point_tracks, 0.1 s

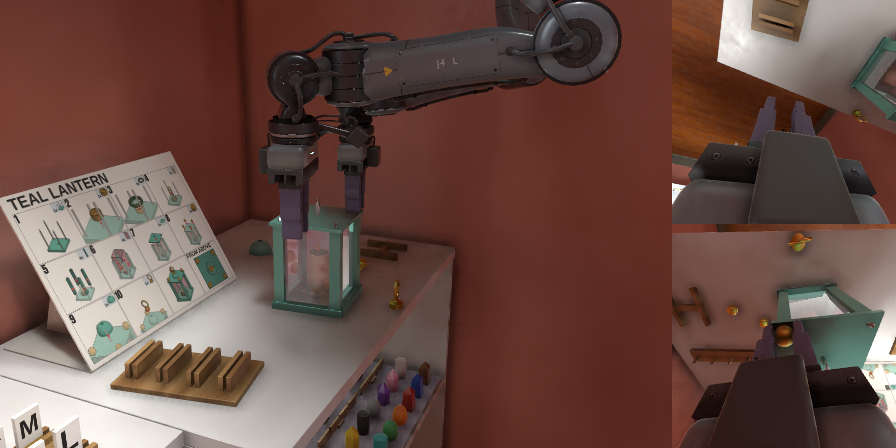R 37 -39 1258, 0 96 29, -25 28 -93, 25. L -58 4 926, 0 95 30, 19 -29 94, 24. Base. Camera 522, 0 -96 -30
0: (354.6, 141.5, 1.223)
1: (356.4, 200.1, 1.279)
2: (351.4, 206.0, 1.238)
10: (292.7, 142.3, 0.890)
11: (298.1, 221.4, 0.946)
12: (290.3, 230.4, 0.905)
base: (0.000, 0.000, 0.000)

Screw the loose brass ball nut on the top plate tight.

0: (354.5, 141.6, 1.223)
1: (355.9, 200.8, 1.274)
2: (351.6, 205.3, 1.243)
10: (292.8, 142.4, 0.890)
11: (298.2, 221.4, 0.946)
12: (290.5, 230.5, 0.905)
